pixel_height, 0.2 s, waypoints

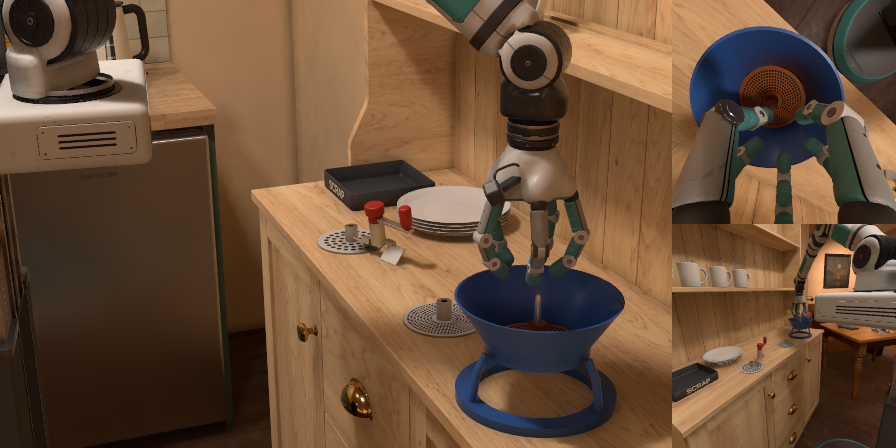R 217 497 1214, 0 100 1, -3 -1 100, 50, tips 0 -33 146, 31 -10 146, 19 27 147, -20 27 146, -32 -10 146. Base. Camera 666, -1 34 94, 100 3 0

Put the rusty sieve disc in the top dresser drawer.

R538272165499500499501i501500501m501500500r500500500l500500500 B500500500
